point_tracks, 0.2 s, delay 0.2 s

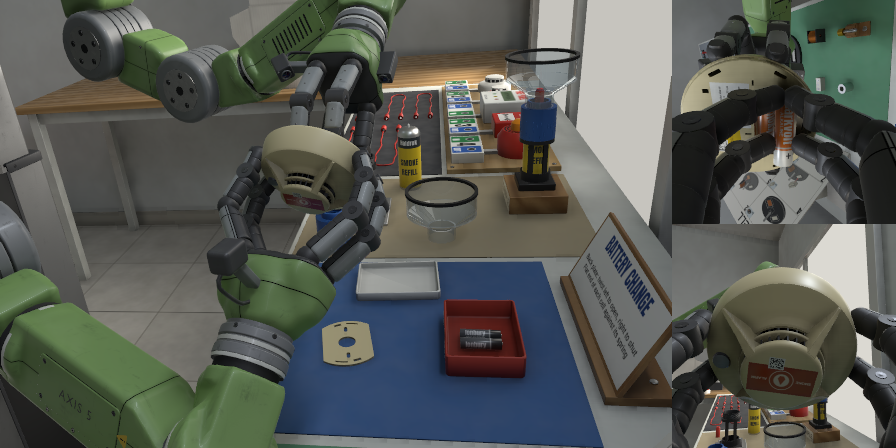R -19 -44 525, 27 -86 43, 91 8 -41, 84, tips 20 -51 147, 18 49 146, -18 49 147, -18 -52 147. L -13 -59 564, -23 86 -45, 28 50 82, 0, tips 18 7 146, 18 -7 146, -18 -13 147, -18 13 146. Base. Camera 465, -9 -90 -43
0: (270.4, 297.7, 0.473)
1: (263.1, 171.3, 0.546)
2: (367.7, 176.8, 0.504)
3: (0.020, -0.051, 0.147)
4: (0.018, 0.049, 0.146)
5: (-0.018, 0.049, 0.147)
6: (-0.018, -0.052, 0.147)
10: (348.5, 66.8, 0.618)
11: (324.0, 166.7, 0.572)
12: (317.7, 154.4, 0.556)
13: (0.018, 0.007, 0.146)
14: (0.018, -0.007, 0.146)
15: (-0.018, -0.013, 0.147)
16: (-0.018, 0.013, 0.146)
base: (0.000, 0.000, 0.000)

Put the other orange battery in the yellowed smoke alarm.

0: (270.7, 297.1, 0.473)
1: (270.5, 171.1, 0.543)
2: (360.0, 175.8, 0.507)
3: (0.018, -0.015, 0.142)
4: (0.016, -0.002, 0.132)
5: (-0.020, -0.002, 0.133)
6: (-0.020, 0.005, 0.133)
10: (348.3, 67.0, 0.618)
11: (326.7, 172.7, 0.580)
12: (314.1, 148.4, 0.548)
13: (0.018, 0.018, 0.147)
14: (0.018, -0.018, 0.147)
15: (-0.018, -0.018, 0.147)
16: (-0.018, 0.018, 0.147)
